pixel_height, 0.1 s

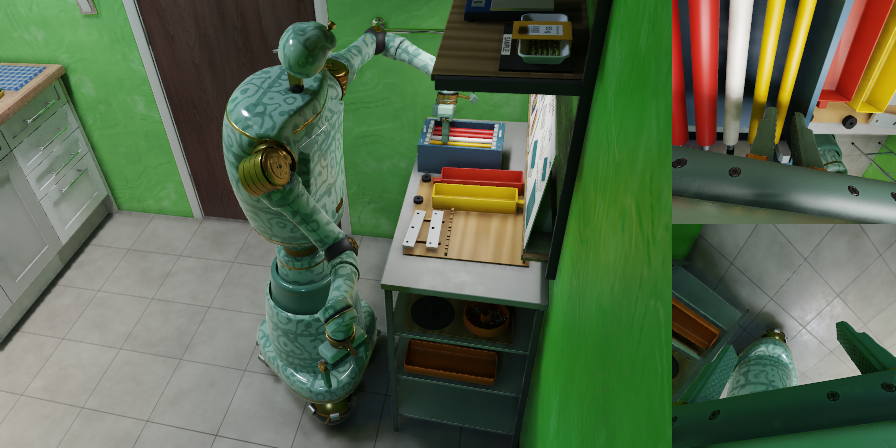R -97 1258 899, 0 100 0, -76 0 -65, 110. L 259 1128 1706, -7 96 -27, -26 -27 -93, 17. Base. Camera 1255, -6 65 76, 100 10 0

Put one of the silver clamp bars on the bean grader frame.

R345368000 L444134144501504499500 B500500500
